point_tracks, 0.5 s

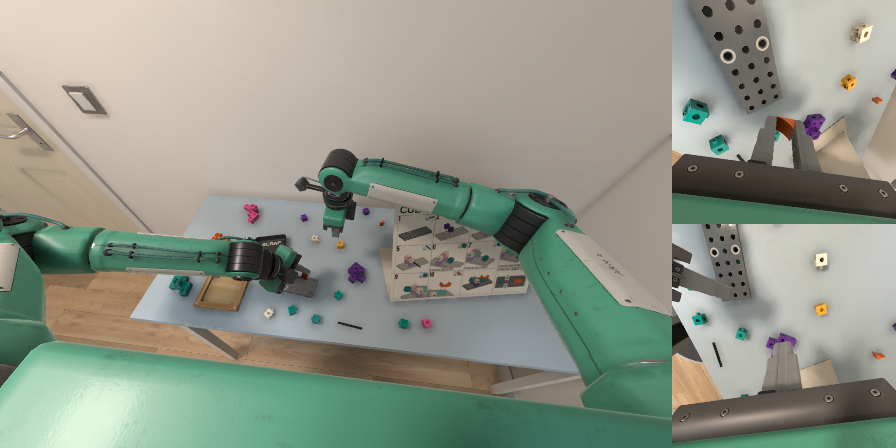R 0 22 663, -3 63 78, 18 -76 63, 0. L -93 145 689, 49 33 81, 49 -87 6, 19. Base. Head 6 50. Camera 1488, 0 -64 -77
0: (336.4, 200.3, 0.570)
1: (334.3, 234.0, 0.657)
2: (335.6, 228.3, 0.669)
10: (272.8, 266.4, 0.592)
11: (305.5, 268.1, 0.690)
12: (298.8, 280.1, 0.688)
base: (0.000, 0.000, 0.000)
head: (0.108, 0.873)

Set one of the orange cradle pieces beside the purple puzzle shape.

0: (339.0, 196.4, 0.569)
1: (337.3, 231.1, 0.654)
2: (338.6, 225.4, 0.667)
10: (315.8, 289.5, 0.566)
11: (336.0, 280.1, 0.677)
12: (330.0, 282.9, 0.682)
